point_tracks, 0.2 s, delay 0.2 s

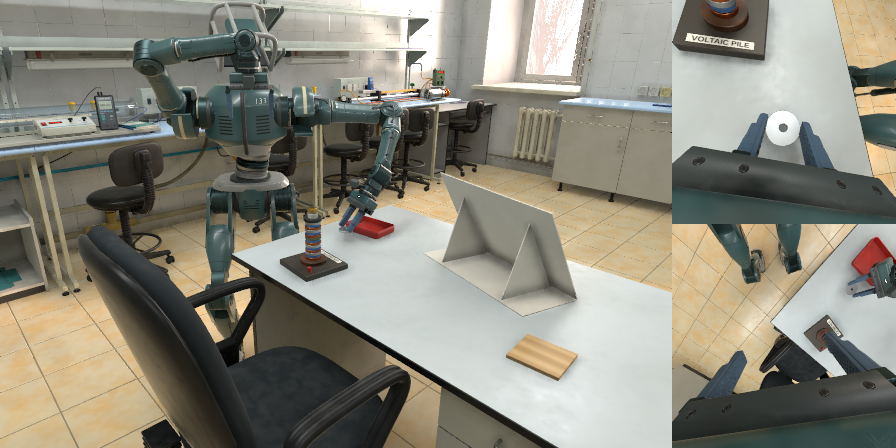R -258 -334 1426, 0 94 35, 99 -4 12, 110. L 36 7 1599, -55 83 2, -46 -32 83, 45. Base. Camera 618, 0 -94 -35
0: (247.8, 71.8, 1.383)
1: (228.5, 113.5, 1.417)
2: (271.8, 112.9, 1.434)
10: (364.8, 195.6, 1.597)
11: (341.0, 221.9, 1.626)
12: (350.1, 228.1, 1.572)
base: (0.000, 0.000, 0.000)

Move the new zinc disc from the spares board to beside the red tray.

0: (247.7, 71.8, 1.383)
1: (228.4, 113.5, 1.417)
2: (271.7, 112.9, 1.434)
10: (364.6, 204.4, 1.609)
11: (341.6, 230.9, 1.634)
12: (349.3, 236.3, 1.588)
